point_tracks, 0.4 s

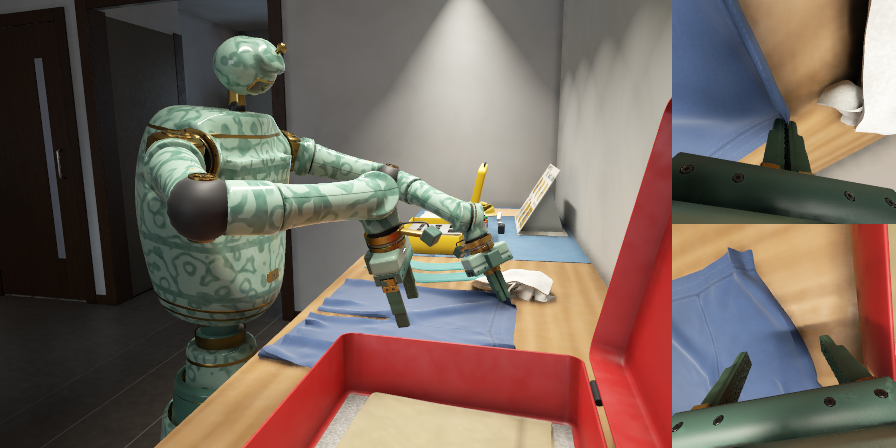R 127 145 924, 31 90 30, -29 39 -87, 85. L 409 174 1267, 41 91 -4, 89 -39 25, 3. Base. Camera 432, -3 -98 -17
0: (387.4, 244.5, 0.888)
1: (411.1, 289.5, 0.970)
2: (401.0, 320.8, 0.879)
10: (481.5, 249.5, 1.272)
11: (506.1, 292.3, 1.270)
12: (498.4, 296.3, 1.264)
base: (0.000, 0.000, 0.000)

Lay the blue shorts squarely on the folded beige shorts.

0: (357.8, 254.8, 0.919)
1: (372.5, 305.7, 0.990)
2: (360.4, 327.8, 0.910)
10: (481.5, 249.4, 1.272)
11: (505.7, 292.5, 1.270)
12: (498.9, 296.1, 1.265)
